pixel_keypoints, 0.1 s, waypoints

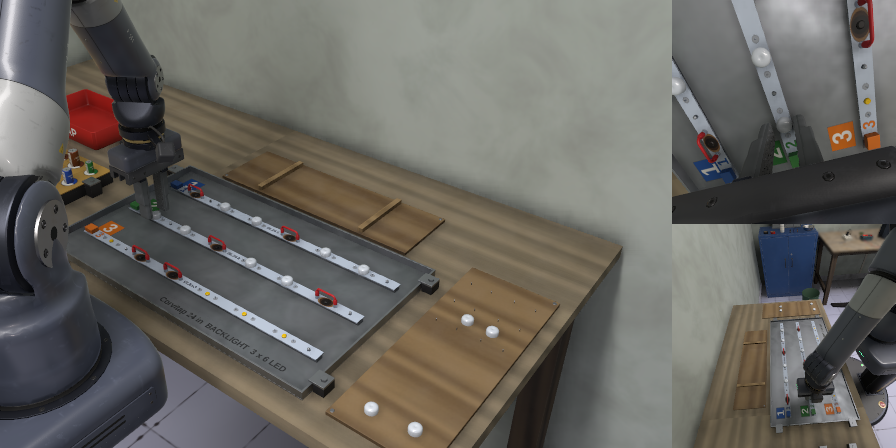R -299 -28 1168, -1 84 55, -61 43 -67, 24. Base. Camera 640, 1 -84 -55

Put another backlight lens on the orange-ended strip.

R327376458347469462327485461 B501500500
